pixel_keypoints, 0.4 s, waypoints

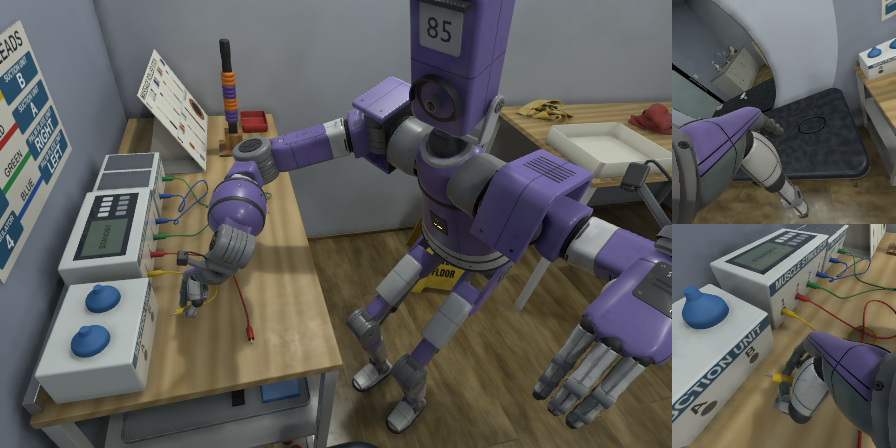R -319 191 822, -32 94 14, -50 -30 81, 2, tips 18 34 106, 19 57 108, 7 45 63, -10 43 55. L 252 145 407, -8 76 64, 78 -35 52, 96, tips 15 12 123, 21 -106 124, 4 -106 125, -13 -107 122. Base. Camera 1517, 8 -76 -64

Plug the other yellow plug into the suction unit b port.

R360564504340641508341636504t501511495i501489494m500500500r500499500 L804592500 B500501500
